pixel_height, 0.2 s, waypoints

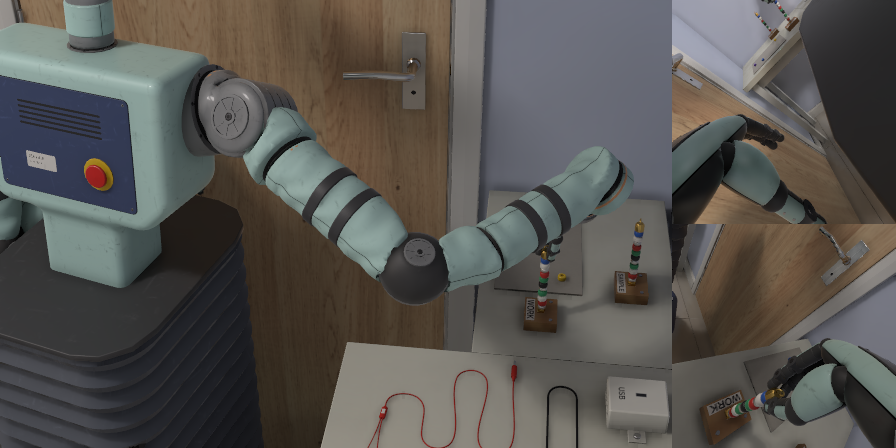R 275 969 1307, 0 100 -1, -31 1 95, 7, tips 12 28 105, 21 48 106, 6 48 105. L -328 1021 1592, 0 100 0, -100 0 0, 81, tips 13 10 103, 18 -89 104, 3 -90 105. Base. Camera 1102, -2 57 82, 100 4 0

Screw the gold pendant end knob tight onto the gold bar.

R545249134500602499493t502513496i498492497m499495498 L171188081500499499500t500500500 B500500500
